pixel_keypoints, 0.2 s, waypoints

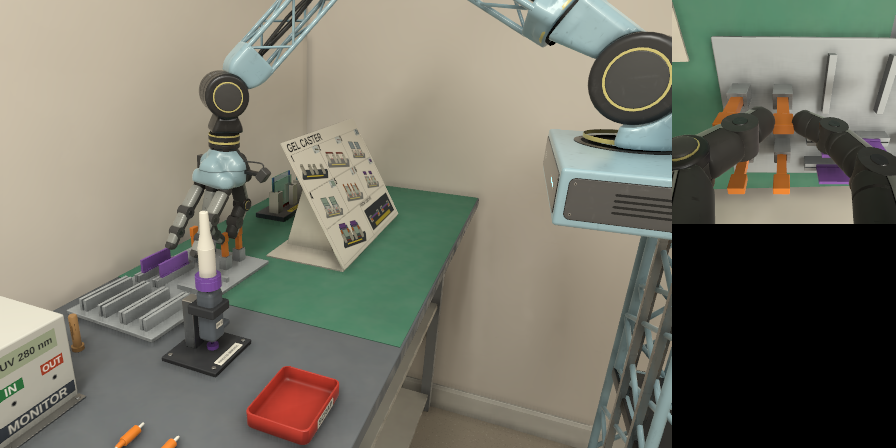R -229 15 1033, -7 93 36, -46 29 -84, 13, tips 0 -20 176, 30 119 162, 0 17 178, -30 119 162. Base. Camera 468, 3 -94 -34

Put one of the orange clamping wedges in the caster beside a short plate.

R389419497392501492386505502t500508497i500492506m500488496r500492506 B500500500
